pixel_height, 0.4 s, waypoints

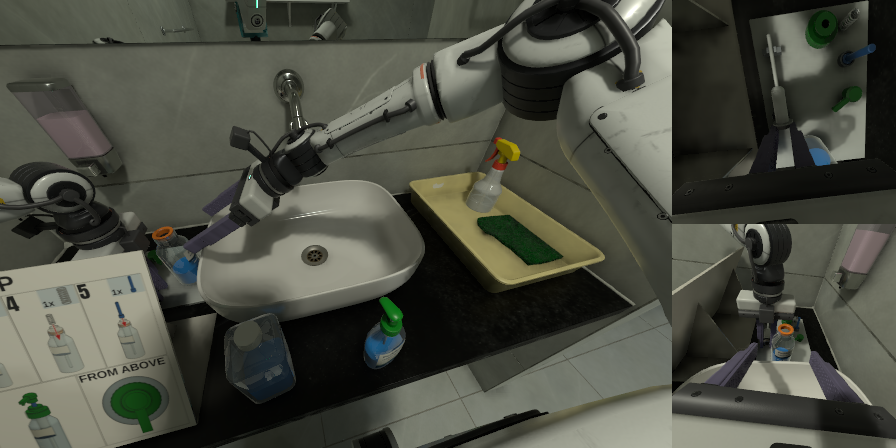R -263 300 327, -84 53 -11, -12 0 99, 96. L -382 426 259, 0 100 0, -26 0 97, 21. Base. Camera 459, 0 67 74, 100 0 0

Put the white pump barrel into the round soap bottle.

L153288043500500500479 B500500500
